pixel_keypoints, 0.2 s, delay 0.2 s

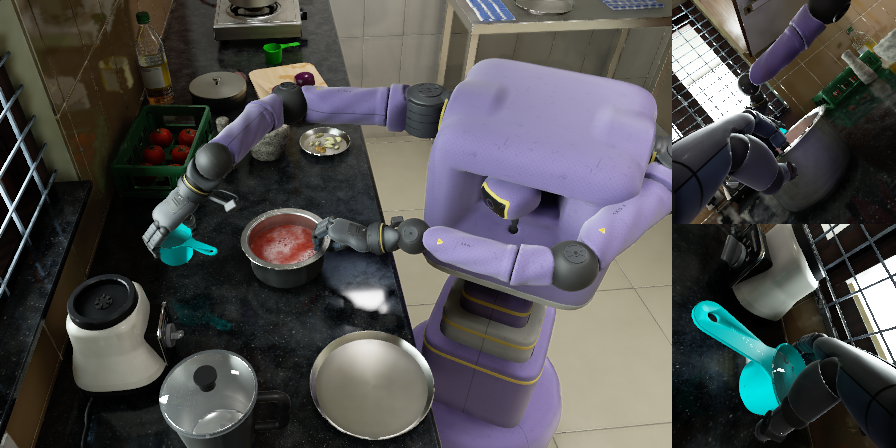R -336 32 1167, -24 56 79, -74 43 -52, 72, tips 16 -4 106, 26 84 107, 7 84 107. L -28 46 1194, -62 50 60, 76 57 31, 2, tips 17 -31 105, 26 -48 106, 7 -48 106. Camera 899, 0 -75 -66

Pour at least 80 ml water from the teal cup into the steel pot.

R368458467386499467351517481t502532501i500473497m500483499 L523488500489534499484527500t502476489i500520488m500512494
